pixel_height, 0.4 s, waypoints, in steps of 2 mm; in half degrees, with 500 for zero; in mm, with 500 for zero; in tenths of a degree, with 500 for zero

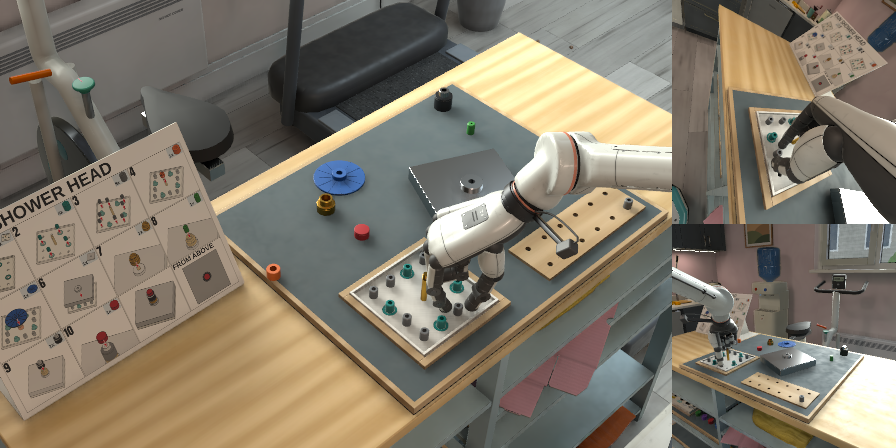R 189 1101 972, 1 100 1, -100 1 -4, 8, tips 21 45 177, 22 85 178, 9 64 90, -14 61 80, -32 59 72. Base. Camera 2008, 0 69 72, 100 0 0

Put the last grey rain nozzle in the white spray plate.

R470283466500501500499t500500500i500501500m500498512r500497512l501497509
